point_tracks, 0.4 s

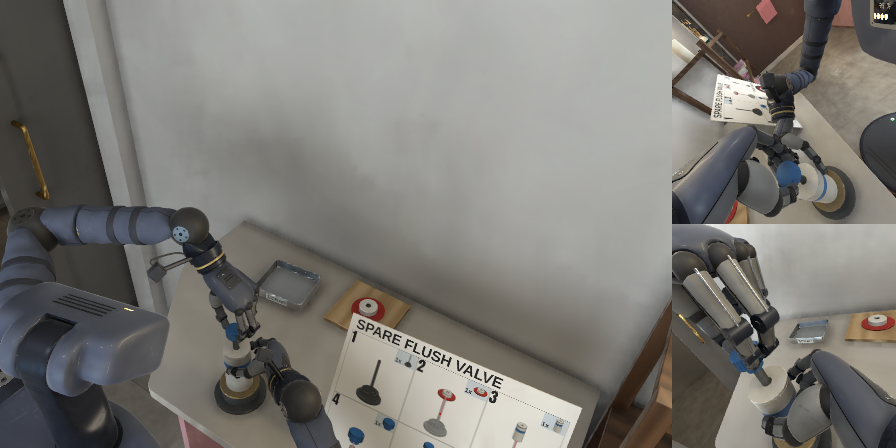R -194 278 1183, -82 21 53, 33 -59 74, 32, tips 20 14 124, 14 78 125, 6 45 63, -10 43 56, -22 41 51. L -199 204 1127, -4 78 63, -83 -38 41, 26, tips 15 -27 124, 24 -68 125, 7 -68 125, -10 -40 64, -21 -39 57. Base. Camera 1078, 4 -78 -63
0: (285.7, 353.5, 1.120)
1: (234.3, 368.6, 1.164)
2: (245.6, 349.3, 1.203)
3: (0.020, 0.014, 0.124)
4: (0.014, 0.078, 0.125)
5: (0.006, 0.045, 0.063)
6: (-0.010, 0.043, 0.056)
7: (-0.022, 0.041, 0.051)
10: (228.4, 283.9, 1.051)
11: (224.0, 322.4, 1.136)
12: (241.8, 333.1, 1.117)
13: (0.015, -0.027, 0.124)
14: (0.024, -0.068, 0.125)
15: (0.007, -0.068, 0.125)
16: (-0.010, -0.040, 0.064)
17: (-0.021, -0.039, 0.057)
base: (0.000, 0.000, 0.000)

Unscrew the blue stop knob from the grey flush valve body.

0: (285.7, 354.0, 1.121)
1: (236.1, 366.4, 1.171)
2: (244.1, 353.0, 1.198)
3: (0.020, 0.045, 0.117)
4: (0.019, 0.049, 0.117)
7: (-0.021, 0.041, 0.051)
10: (228.6, 284.1, 1.050)
11: (224.7, 328.6, 1.123)
12: (241.0, 327.2, 1.128)
13: (0.017, -0.047, 0.118)
14: (0.023, -0.057, 0.122)
15: (0.006, -0.057, 0.121)
16: (-0.010, -0.040, 0.059)
17: (-0.020, -0.040, 0.054)
